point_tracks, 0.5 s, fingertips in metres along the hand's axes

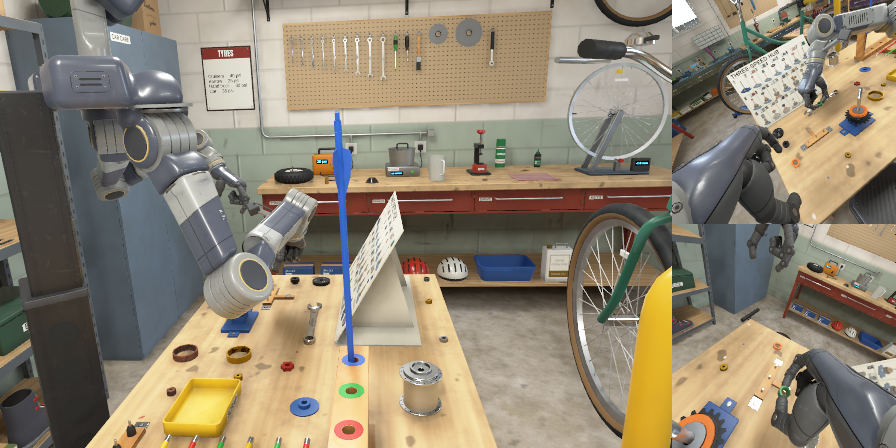R -156 121 1222, -27 93 25, -1 -26 97, 4, tips 18 33 106, 20 60 108, 6 44 64, -10 43 56, -22 41 51. L -312 -37 1393, -3 100 1, -97 -3 25, 41, tips 15 -9 117, 15 -85 118, 6 -44 74, -10 -40 66, -22 -39 60. Base. Camera 1393, -3 -97 -26
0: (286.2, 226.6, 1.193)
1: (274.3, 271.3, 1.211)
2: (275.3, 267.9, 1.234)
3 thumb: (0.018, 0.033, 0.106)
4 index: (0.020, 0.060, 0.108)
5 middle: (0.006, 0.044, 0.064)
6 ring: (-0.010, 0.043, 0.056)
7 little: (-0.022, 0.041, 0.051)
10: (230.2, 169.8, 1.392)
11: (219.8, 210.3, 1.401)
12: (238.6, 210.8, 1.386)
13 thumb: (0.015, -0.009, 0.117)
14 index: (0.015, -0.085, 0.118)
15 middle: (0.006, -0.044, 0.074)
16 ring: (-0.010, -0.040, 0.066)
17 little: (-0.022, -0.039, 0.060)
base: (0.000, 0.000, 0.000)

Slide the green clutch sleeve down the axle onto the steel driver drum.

0: (258.2, 212.2, 1.135)
1: (247.5, 260.6, 1.143)
2: (245.9, 258.2, 1.161)
3 thumb: (0.018, 0.040, 0.103)
4 index: (0.020, 0.051, 0.104)
5 middle: (0.006, 0.045, 0.063)
7 little: (-0.021, 0.041, 0.052)
10: (230.3, 169.8, 1.392)
11: (219.8, 210.3, 1.401)
12: (238.7, 210.8, 1.386)
13 thumb: (0.016, -0.009, 0.117)
16 ring: (-0.010, -0.040, 0.065)
